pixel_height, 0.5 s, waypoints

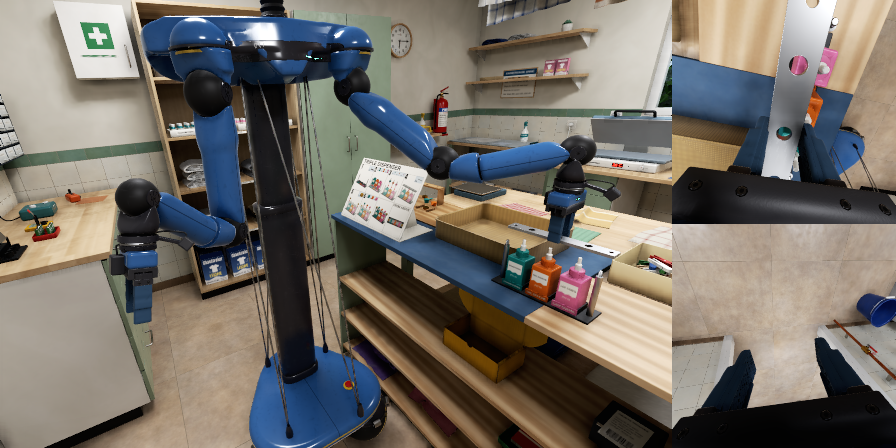R -411 374 541, -9 95 -31, 67 -18 -72, 69. L 574 379 803, 0 100 0, -85 0 -53, 36. Base. Camera 555, -2 36 93, 100 5 0

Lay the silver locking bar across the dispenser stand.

R137310181 L550243160500500500464 B500500500
